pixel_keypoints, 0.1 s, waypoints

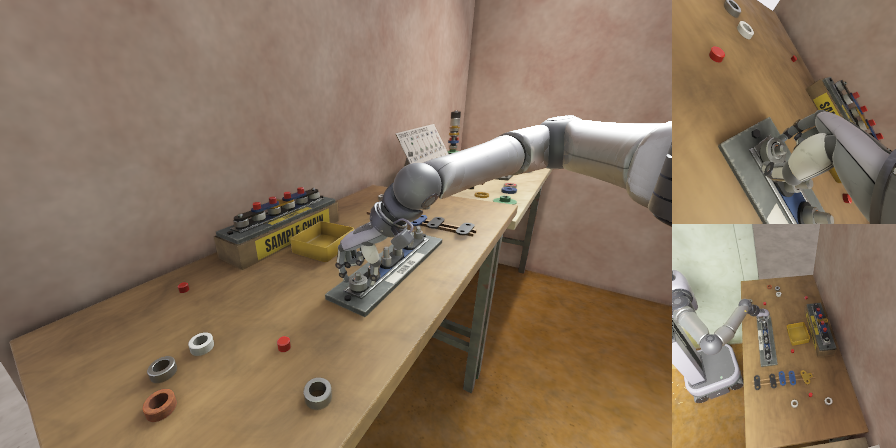R 40 100 553, 6 92 38, -91 -10 40, 22, tips 13 15 104, 13 62 106, 5 38 53, -8 36 47. Base. Camera 340, -6 -93 -38

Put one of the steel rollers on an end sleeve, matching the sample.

R515473482531570481506564485t500496500i500506500m500499503r500499502 B500500500
